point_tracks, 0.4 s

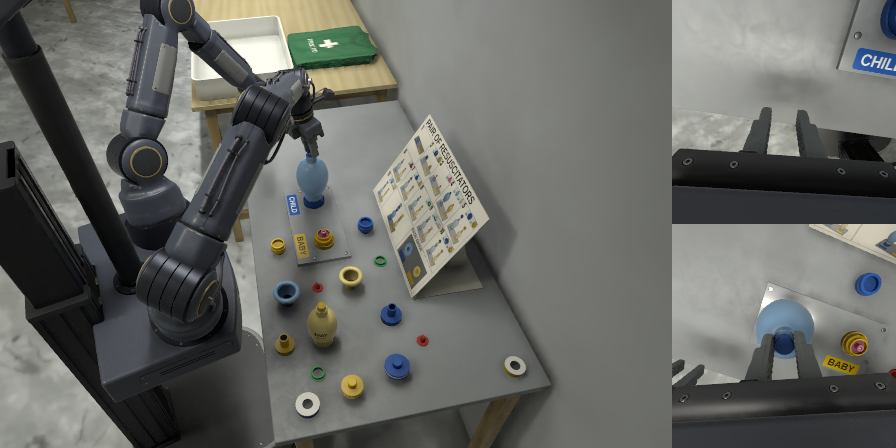R -68 -205 1344, 17 60 78, 58 58 -57, 22. L -226 -217 1490, 1 70 72, 27 69 -67, 27. Base. Camera 1749, -1 -70 -72
0: (300.8, 115.6, 1.250)
1: (306.3, 145.4, 1.356)
2: (314.7, 152.8, 1.332)
10: (256.6, 119.1, 1.404)
11: (262.8, 156.8, 1.474)
12: (260.2, 147.9, 1.506)
base: (0.000, 0.000, 0.000)

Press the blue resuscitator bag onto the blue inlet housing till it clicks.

0: (301.3, 119.4, 1.257)
1: (306.7, 148.8, 1.363)
2: (315.0, 156.1, 1.339)
10: (256.5, 119.1, 1.404)
11: (262.8, 156.9, 1.474)
12: (260.2, 147.9, 1.506)
